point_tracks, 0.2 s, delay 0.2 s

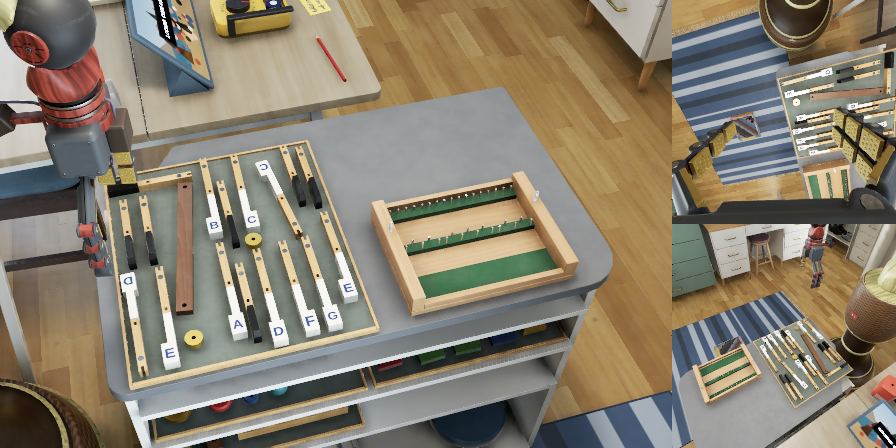R -261 2 935, 0 67 75, -8 -74 66, 132. Base. Camera 1754, 1 -66 -75
0: (88.1, 149.1, 0.846)
1: (104.4, 275.8, 0.885)
2: (118.5, 178.6, 0.986)
base: (0.000, 0.000, 0.000)

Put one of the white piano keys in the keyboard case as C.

0: (88.4, 151.8, 0.844)
1: (104.6, 278.4, 0.884)
2: (118.8, 180.5, 0.984)
base: (0.017, -0.071, 0.111)
